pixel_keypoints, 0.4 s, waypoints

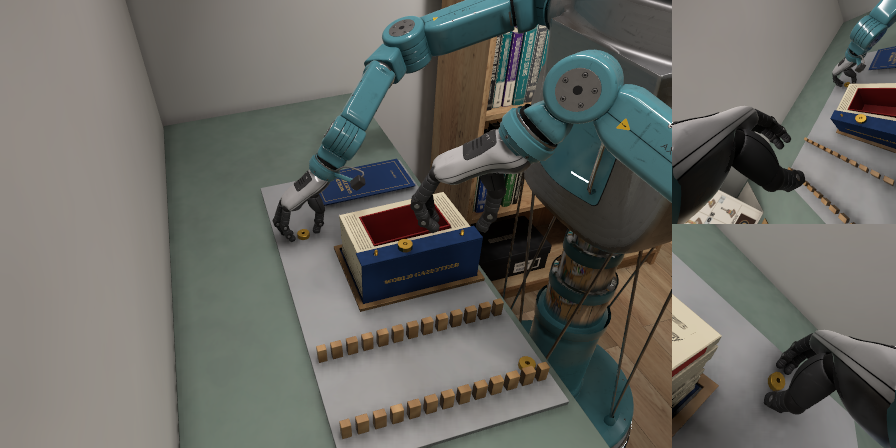R -69 14 1126, 6 77 64, -96 22 -17, 40, tips 15 20 125, 24 74 126, 6 75 125. L 157 -4 679, 5 77 64, 99 6 -16, 46, tips 15 -16 124, 24 -77 125, 7 -77 125. Base. Camera 748, -5 -77 -64

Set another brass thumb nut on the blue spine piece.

R461440500474506498459511502t500515500i500486500m500486500 L630373501644496501596491500t500500500i500500500m500499500 B500500500
